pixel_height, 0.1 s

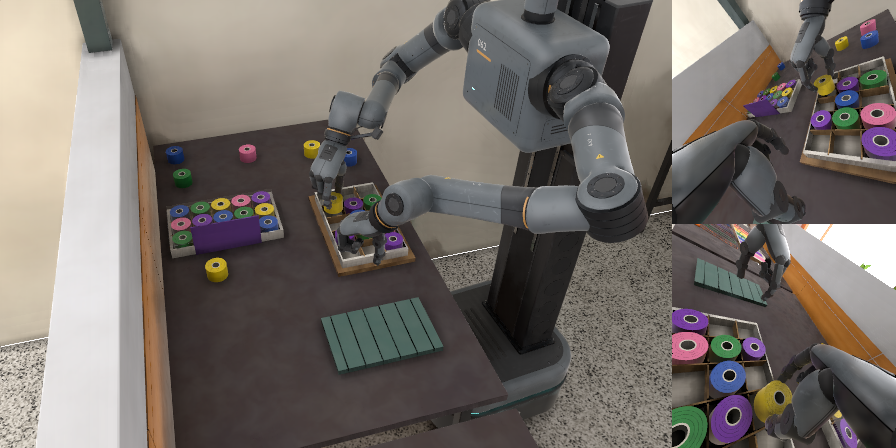R -24 923 1192, 0 100 1, -51 0 -86, 27, tips 17 15 123, 26 73 125, 6 45 63, -13 42 57. L 41 893 957, 0 100 -1, 87 -1 -50, 41, tips 17 -7 123, 27 -85 125, 6 -44 75, -13 -40 67. Base. Camera 997, -1 65 76, 100 1 0

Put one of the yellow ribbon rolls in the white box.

R330201059500500500485t502511499i499490498m500500501r500500500 L359252104500500500499t500500500i500500500m500500500r500500500 B500500500
